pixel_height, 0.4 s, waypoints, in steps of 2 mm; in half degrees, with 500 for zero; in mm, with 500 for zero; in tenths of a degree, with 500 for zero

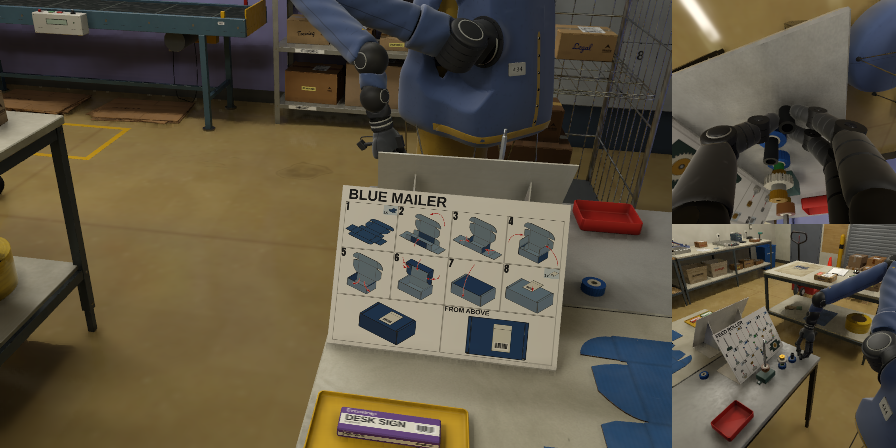R 190 733 1601, 30 95 -11, 50 -6 86, 10, tips 0 -17 176, 15 17 178, -15 15 177. Base. Camera 1529, 1 47 88, 100 -2 0

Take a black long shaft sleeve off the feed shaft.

R398190397500500501490t500507497i500492497m500495498 B500500500
